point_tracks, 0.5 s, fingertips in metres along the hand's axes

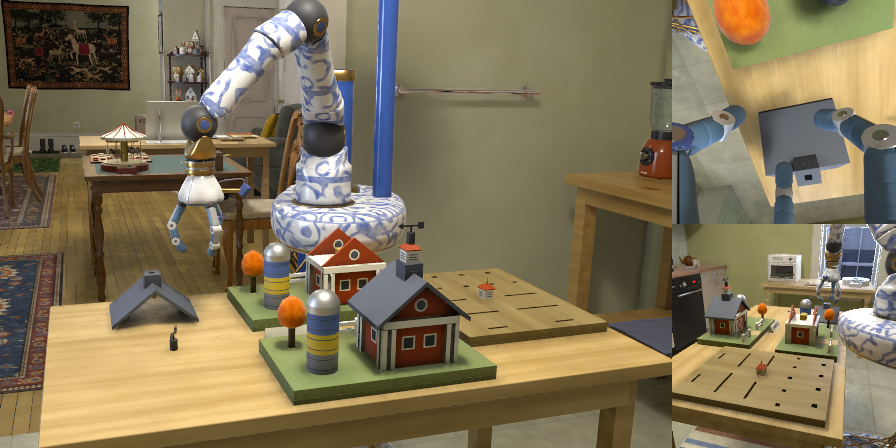R -277 44 1544, -1 98 21, -39 19 -90, 68, tips 0 -47 146, 34 20 147, -34 20 147. Base. Camera 488, 2 -98 -21
0: (200.0, 187.3, 1.520)
1: (213.1, 240.0, 1.584)
2: (189.6, 249.0, 1.505)
3 thumb: (0.000, -0.047, 0.146)
4 index: (0.034, 0.020, 0.147)
5 middle: (-0.034, 0.020, 0.147)
base: (0.000, 0.000, 0.000)

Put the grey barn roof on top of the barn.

0: (173.2, 190.9, 1.495)
1: (193.1, 245.5, 1.551)
2: (156.0, 252.3, 1.490)
